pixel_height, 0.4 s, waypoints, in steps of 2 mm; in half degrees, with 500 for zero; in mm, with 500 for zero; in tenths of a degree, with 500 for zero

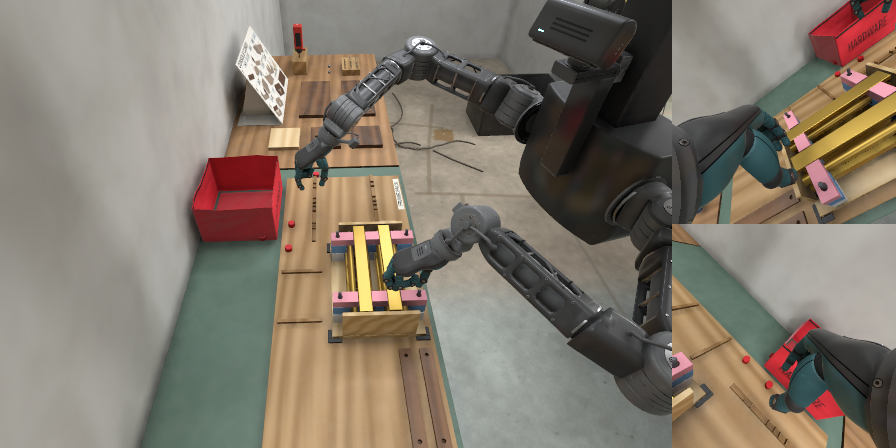R -79 730 896, 0 100 0, -96 0 -29, 26, tips 15 18 125, 15 76 126, 6 43 75, -10 41 66. L 148 731 548, 0 100 0, 100 0 2, 36, tips 15 -21 124, 23 -72 125, 6 -73 126, -10 -40 66. Base. Camera 1698, -1 70 71, 100 1 0

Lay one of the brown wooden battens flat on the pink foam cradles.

R311183484500500500570t500470499i506529499m500557550r500500500 L406282483500500500501t500500500i500499500m500500500r500500500
